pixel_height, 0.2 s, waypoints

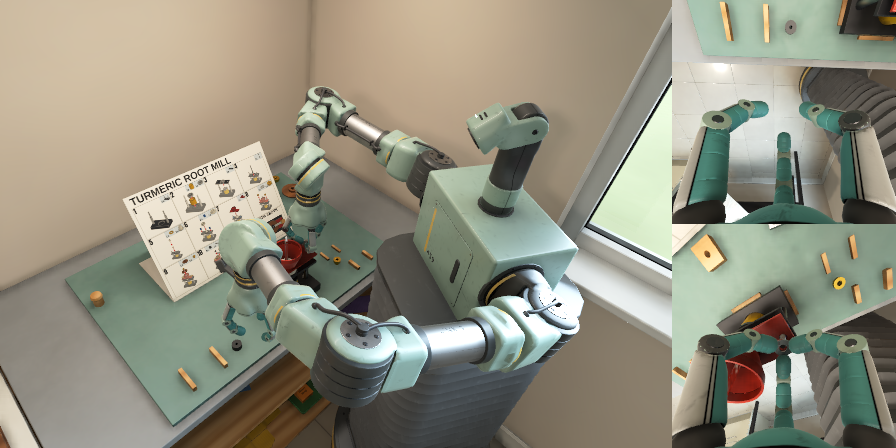R -24 819 833, 0 100 0, 97 0 -23, 15, tips 0 -17 133, 13 7 132, -14 7 132. L -113 764 533, 0 100 0, 21 0 98, 41, tips 0 28 147, 25 -14 147, -25 -14 147. Base. Camera 986, 4 67 75, 100 -6 0

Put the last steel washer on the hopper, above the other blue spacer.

R306245160500500500485t500503498i495497497m506497496 L255325222t500500500i500500500m500500500 B500500500
